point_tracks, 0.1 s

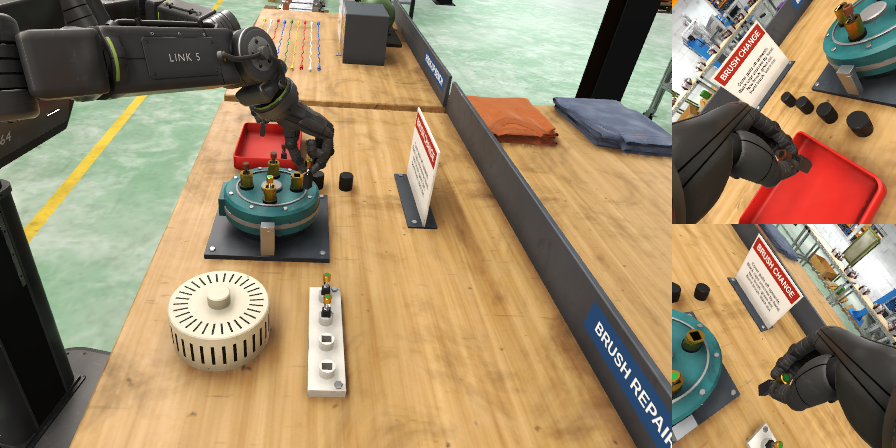R -44 -91 771, -4 82 57, 90 -21 37, 3, tips 13 31 104, 19 47 105, 5 46 105, -8 34 51, -18 34 47. L -165 -236 1112, -3 84 55, -94 -21 28, 3, tips 13 -31 104, 20 -46 105, 5 -46 105, -8 -35 51, -18 -34 47. Base. Camera 1435, 7 -82 -56
0: (307.7, 89.3, 0.702)
1: (299.9, 165.8, 0.766)
2: (313.6, 163.3, 0.775)
3: (0.013, 0.031, 0.104)
4: (0.019, 0.047, 0.105)
5: (0.005, 0.046, 0.105)
6: (-0.008, 0.034, 0.051)
7: (-0.018, 0.034, 0.047)
10: (258.3, 63.6, 1.046)
11: (256.9, 117.1, 1.115)
12: (265.9, 118.6, 1.109)
13: (0.013, -0.031, 0.104)
14: (0.020, -0.046, 0.105)
15: (0.005, -0.046, 0.105)
16: (-0.008, -0.035, 0.051)
17: (-0.018, -0.034, 0.047)
base: (0.000, 0.000, 0.000)

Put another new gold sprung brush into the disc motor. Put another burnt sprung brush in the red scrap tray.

0: (302.8, 78.8, 0.738)
1: (297.1, 152.7, 0.802)
2: (307.6, 149.6, 0.813)
3: (0.013, 0.033, 0.103)
4: (0.019, 0.046, 0.104)
5: (0.005, 0.045, 0.104)
6: (-0.008, 0.034, 0.052)
10: (257.8, 78.3, 1.066)
11: (257.2, 130.0, 1.134)
12: (265.1, 131.4, 1.128)
13: (0.013, -0.035, 0.103)
14: (0.019, -0.044, 0.105)
15: (0.005, -0.044, 0.104)
